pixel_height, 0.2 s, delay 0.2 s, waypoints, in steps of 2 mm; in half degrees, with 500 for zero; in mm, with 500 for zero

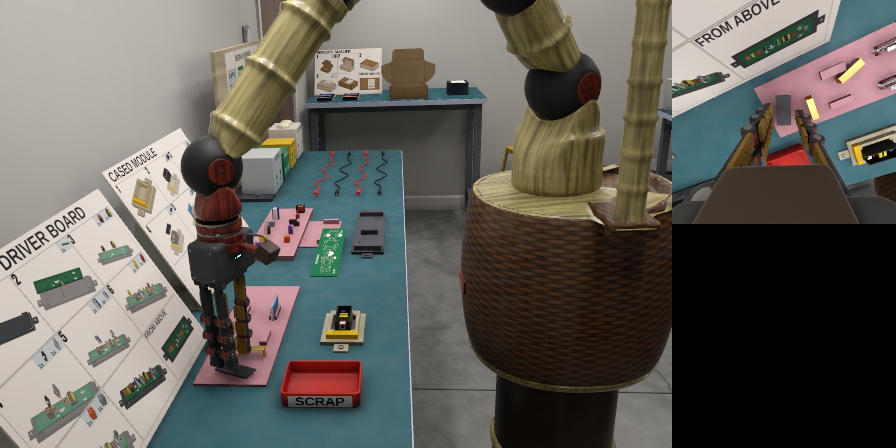R -171 472 824, 1 100 0, 45 -1 89, 37. Camera 1339, -1 33 95, 100 4 0

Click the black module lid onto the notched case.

R232349431500500500500
